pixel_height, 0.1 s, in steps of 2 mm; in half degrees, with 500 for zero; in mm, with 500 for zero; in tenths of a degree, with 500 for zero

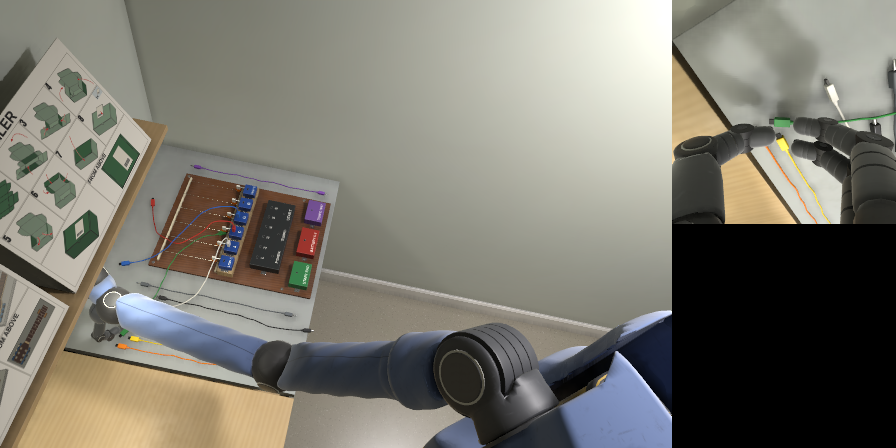R -436 1521 596, 9 99 -7, 60 0 80, 19, tips 0 -22 159, 15 20 160, -15 20 160. Base. Camera 1557, 10 83 55, 99 -12 0

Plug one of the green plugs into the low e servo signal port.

R121327017500500500500t500500500i500500500m500500500 B500500500
